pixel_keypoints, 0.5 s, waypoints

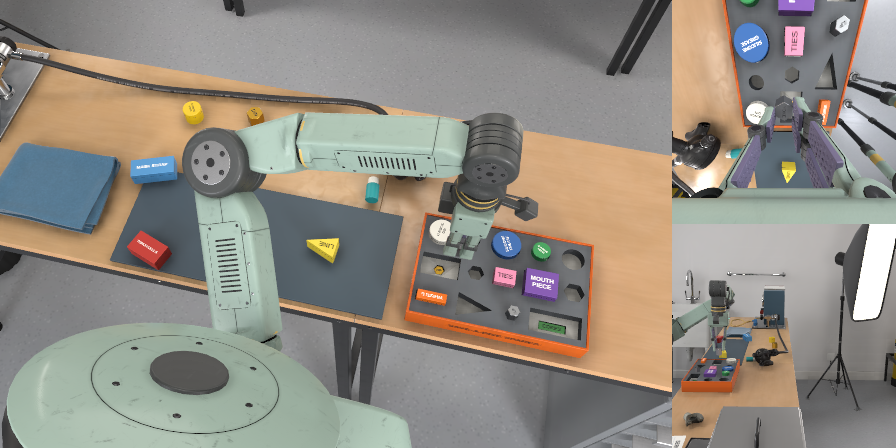R 195 25 976, 2 47 88, -22 86 -45, 21. Camera 1000, -2 -46 -89

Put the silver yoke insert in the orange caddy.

R655496510641537507639563512
